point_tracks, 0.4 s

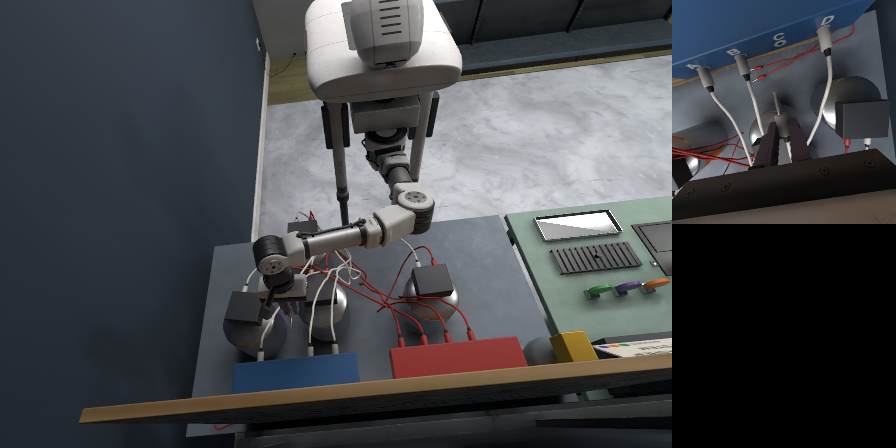R -116 221 815, 9 70 71, -100 7 6, 15. Base. Camera 1910, -9 -53 -84
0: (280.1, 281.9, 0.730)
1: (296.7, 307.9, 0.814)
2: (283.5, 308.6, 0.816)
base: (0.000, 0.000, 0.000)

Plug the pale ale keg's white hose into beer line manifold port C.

0: (279.1, 308.6, 0.738)
1: (293.3, 331.0, 0.824)
2: (285.7, 331.7, 0.825)
